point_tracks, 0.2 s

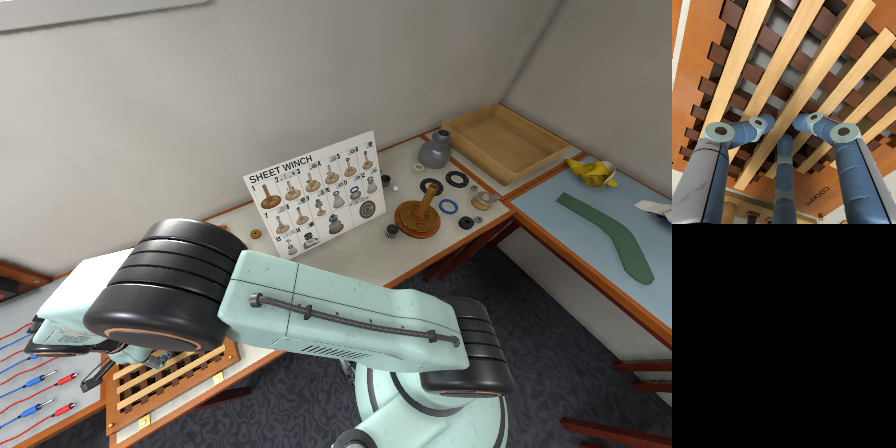R -436 313 578, 0 56 83, -51 -71 48, 20, tips 0 -20 147, 17 10 147, -12 8 148. Base. Camera 693, 0 -55 -83
0: (130.7, 338.2, 0.478)
1: (167.0, 352.0, 0.568)
2: (164.7, 336.9, 0.587)
3: (0.000, -0.020, 0.147)
4: (0.017, 0.010, 0.147)
5: (-0.012, 0.008, 0.148)
base: (0.000, 0.000, 0.000)

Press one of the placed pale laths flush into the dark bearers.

0: (131.0, 338.4, 0.479)
1: (167.1, 351.4, 0.569)
2: (165.0, 337.7, 0.587)
3: (0.000, -0.019, 0.146)
4: (0.016, 0.009, 0.146)
5: (-0.009, 0.005, 0.147)
